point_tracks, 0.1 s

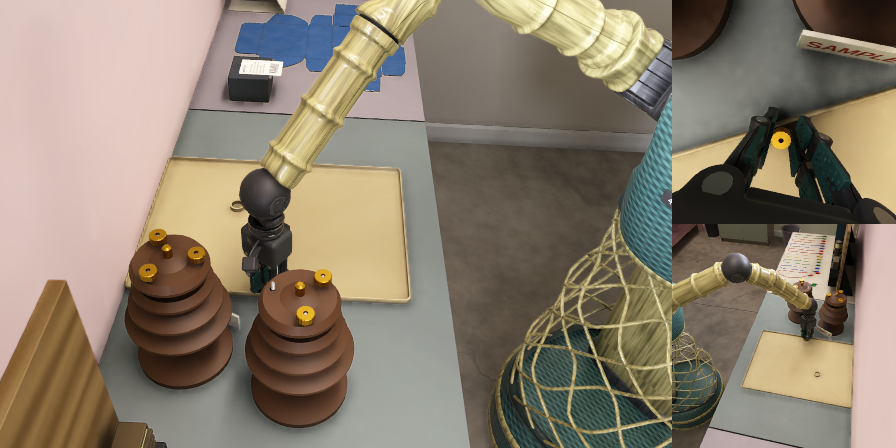R -132 116 1222, -5 72 69, -81 -44 40, 25. Base. Camera 1765, 5 -72 -69
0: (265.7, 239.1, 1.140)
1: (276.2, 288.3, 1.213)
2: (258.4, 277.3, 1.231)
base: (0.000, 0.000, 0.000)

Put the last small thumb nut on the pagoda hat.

0: (265.4, 236.0, 1.135)
1: (274.8, 284.9, 1.210)
2: (259.2, 275.3, 1.225)
